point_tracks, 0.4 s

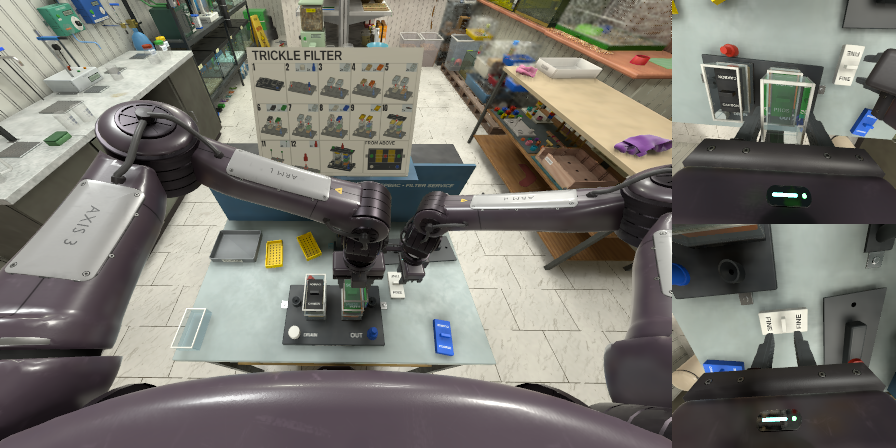R 201 157 685, 0 61 79, 1 -79 61, 28. L 48 152 574, -1 62 79, 100 1 0, 58. Base. Head 0 52. Camera 723, 0 -61 -79
0: (411.4, 254.7, 0.590)
1: (402.2, 281.8, 0.670)
2: (399.5, 267.2, 0.699)
10: (357.8, 259.4, 0.479)
11: (368.9, 282.3, 0.574)
12: (338.6, 282.1, 0.574)
base: (0.000, 0.000, 0.000)
head: (0.000, 0.909)

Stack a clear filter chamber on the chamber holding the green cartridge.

0: (411.1, 254.7, 0.590)
1: (402.0, 281.8, 0.670)
2: (399.3, 267.2, 0.699)
10: (356.7, 260.1, 0.482)
11: (367.4, 282.7, 0.577)
12: (338.7, 282.6, 0.577)
head: (-0.002, 0.909)
